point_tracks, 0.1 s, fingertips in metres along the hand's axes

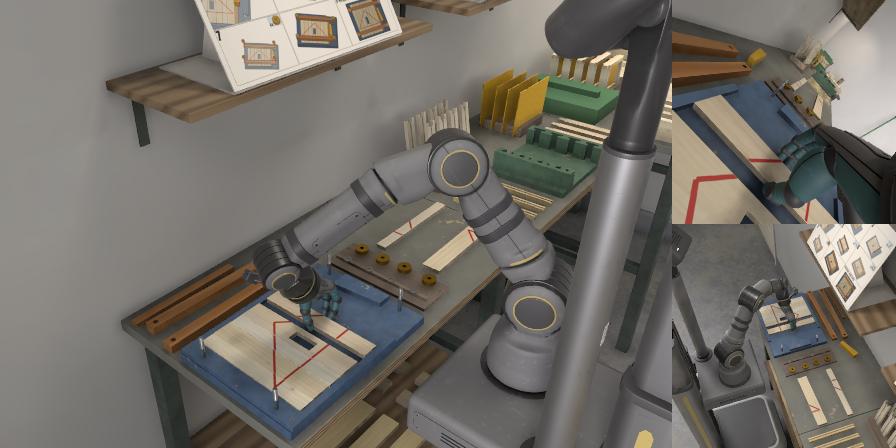R -31 173 1187, 2 84 54, 64 -42 64, 28, tips 13 18 104, 18 58 105, 3 59 105. Base. Camera 807, -1 -85 -53
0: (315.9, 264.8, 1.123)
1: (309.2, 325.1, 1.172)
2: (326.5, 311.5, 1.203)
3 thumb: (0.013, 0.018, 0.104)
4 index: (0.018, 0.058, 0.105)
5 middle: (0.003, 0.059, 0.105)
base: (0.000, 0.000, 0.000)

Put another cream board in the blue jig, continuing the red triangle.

0: (315.8, 265.0, 1.123)
1: (311.8, 323.1, 1.177)
2: (323.8, 313.7, 1.198)
3 thumb: (0.013, 0.022, 0.104)
4 index: (0.018, 0.055, 0.105)
5 middle: (0.003, 0.058, 0.105)
